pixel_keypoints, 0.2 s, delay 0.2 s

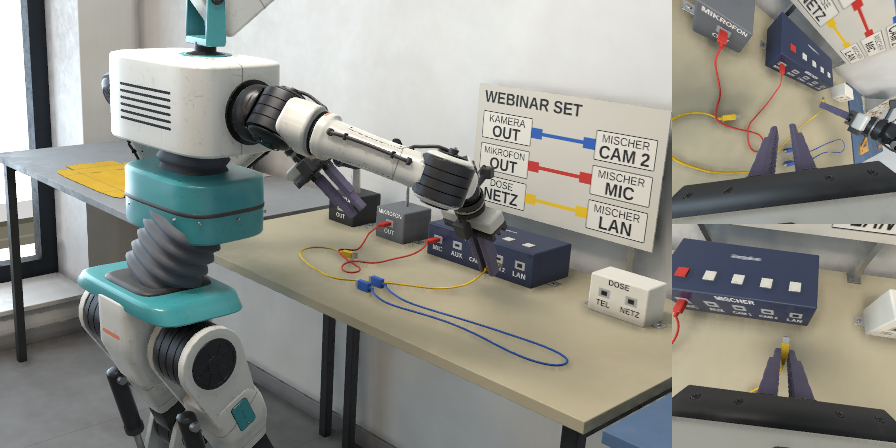R 324 92 1865, 33 73 60, 66 27 -70, 13. L 43 -35 1981, 67 74 0, 60 -54 -59, 22. Base. Camera 641, 4 -96 -27

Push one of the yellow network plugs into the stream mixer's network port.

R649506508660565503668569508 L483417500 B500500500
